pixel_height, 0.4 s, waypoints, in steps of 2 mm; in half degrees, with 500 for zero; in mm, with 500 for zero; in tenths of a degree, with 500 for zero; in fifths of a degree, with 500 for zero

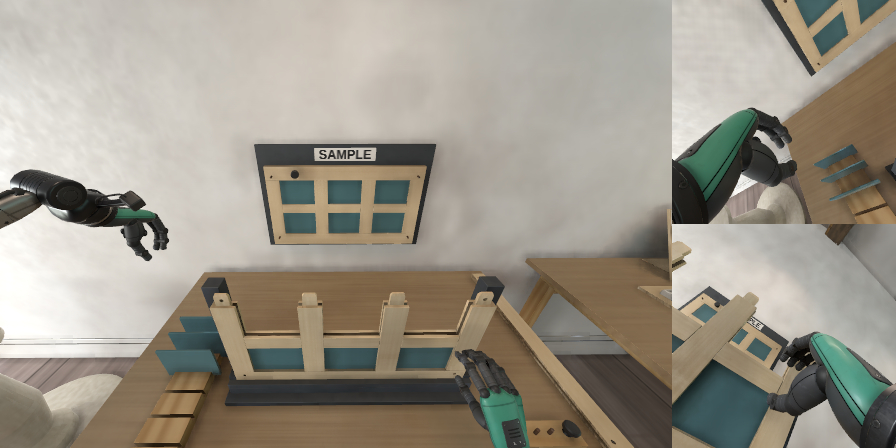R 277 519 282, -12 26 96, -7 -97 25, 51, tips 15 13 125, 21 80 125, 4 80 125, -13 80 122, -27 82 109. L -440 313 444, -3 100 3, 3 3 -100, 26, tips 15 -27 124, 24 -67 125, 7 -67 126, -10 -40 66, -21 -39 60. Base. Head 0 28. Camera 1492, 0 48 88, 100 0 0

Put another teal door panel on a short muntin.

R461368486500500500501t500500499i500500500m500500500r500500500l500500500 L178288509498502499499t500500500r500500500l501500499 B500500500
